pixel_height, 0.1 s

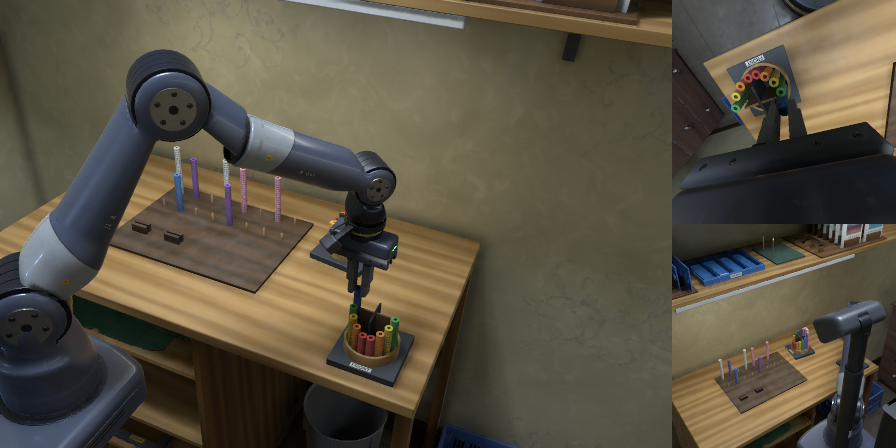R 76 691 843, 0 100 0, -89 0 45, 14. Base. Camera 831, 3 55 83, 100 -5 0

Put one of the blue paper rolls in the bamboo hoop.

R358288135500500500497 B500500500
